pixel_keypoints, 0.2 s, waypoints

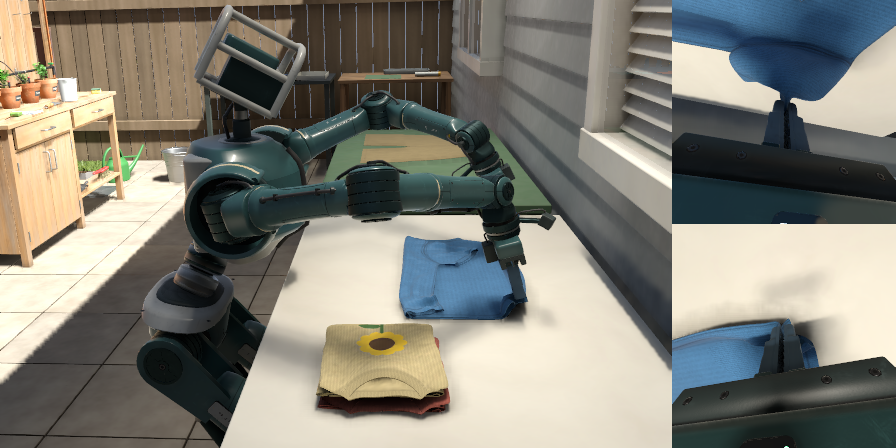R 356 131 1368, 30 92 26, -8 30 -95, 3. L 414 -24 1656, 48 85 22, 9 -29 95, 3. Base. Camera 1387, -3 -95 -30

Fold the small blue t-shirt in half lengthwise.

R658514500675594497676599501 L641412499664475497664478501 B500500500
